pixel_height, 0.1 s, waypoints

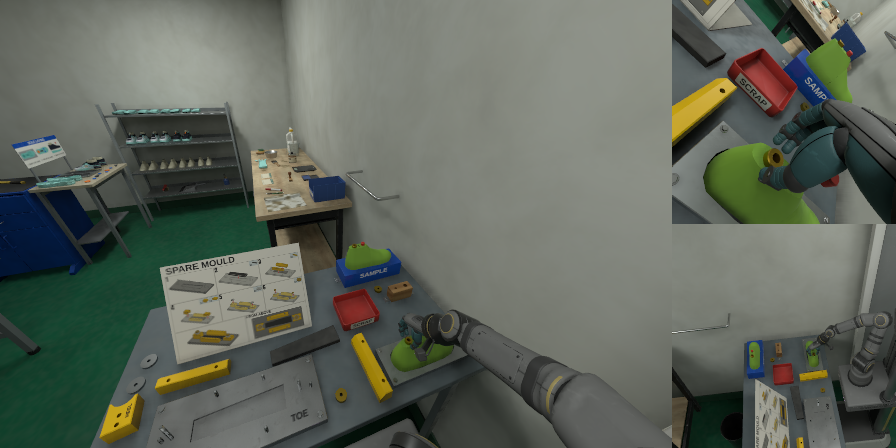R 205 604 380, -2 100 1, -33 -2 94, 28, tips 13 19 105, 19 59 106, 4 59 105. Base. Camera 722, 0 51 86, 100 0 0

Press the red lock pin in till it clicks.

R408338120500500500504t500498500i499503500m500504500 B500499500
